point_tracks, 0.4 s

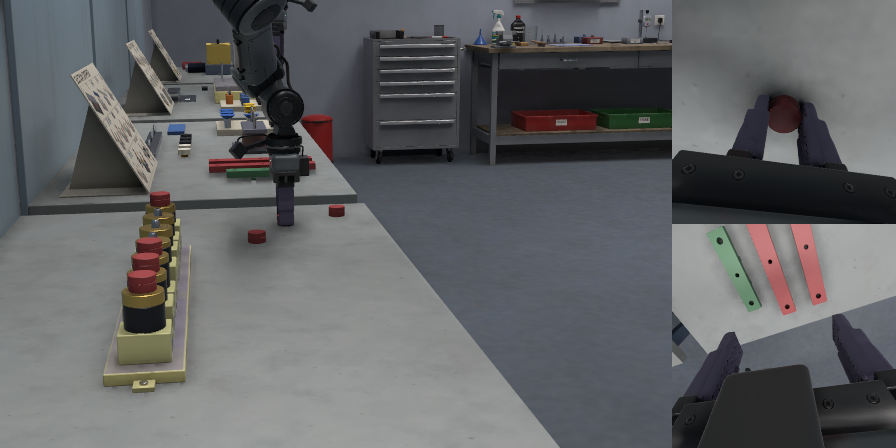R -145 -395 2364, 1 97 22, 3 -22 97, 94. L -96 -14 1846, 1 97 23, -14 -22 97, 31. Base. Camera 415, -1 -97 -22
0: (274.0, 9.2, 2.337)
1: (272.9, 61.4, 2.308)
2: (277.3, 58.5, 2.419)
10: (282.7, 152.6, 1.819)
11: (283.2, 212.6, 1.870)
12: (285.6, 218.4, 1.821)
base: (0.000, 0.000, 0.000)

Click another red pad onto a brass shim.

0: (274.0, 9.2, 2.337)
1: (273.0, 61.4, 2.308)
2: (277.4, 58.5, 2.419)
10: (280.2, 147.5, 1.808)
11: (281.4, 209.7, 1.845)
12: (282.3, 211.9, 1.826)
